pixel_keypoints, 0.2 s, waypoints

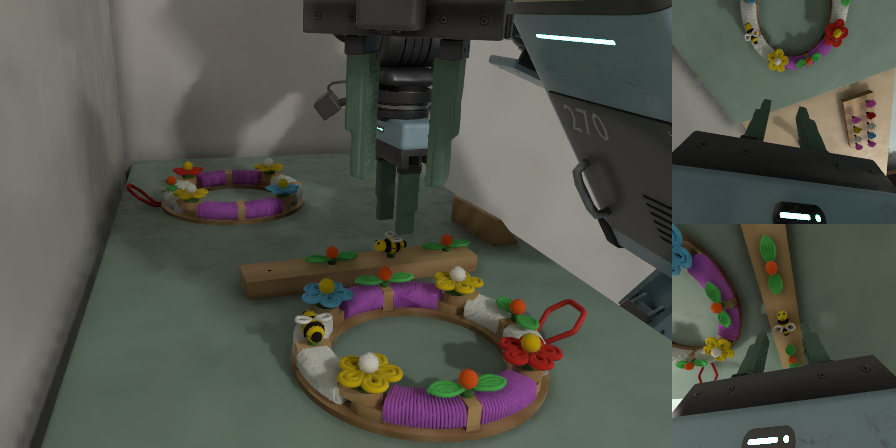R 70 -9 722, -2 95 32, -34 -31 89, 45. L 39 -39 368, -3 94 34, 93 15 -34, 36. Base. Camera 305, 2 -94 -33

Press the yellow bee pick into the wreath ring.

R560372513565531512544504512 L578110497609411497521396498 B500500500
